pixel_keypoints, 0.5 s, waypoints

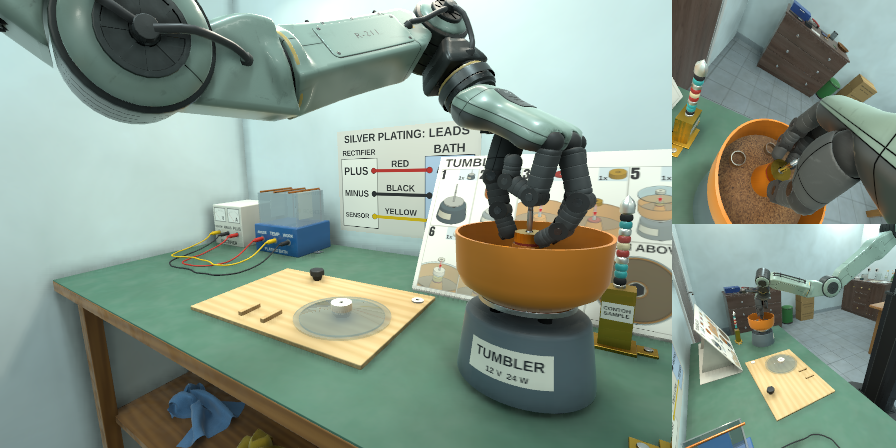R 221 3 411, 4 98 18, 62 11 -78, 25, tips 18 33 149, 31 77 150, 7 77 150, -14 52 67. Camera 272, -4 -98 -18

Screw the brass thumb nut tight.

R696341497665501492718506507t502497500i500506500m501505500r500496512
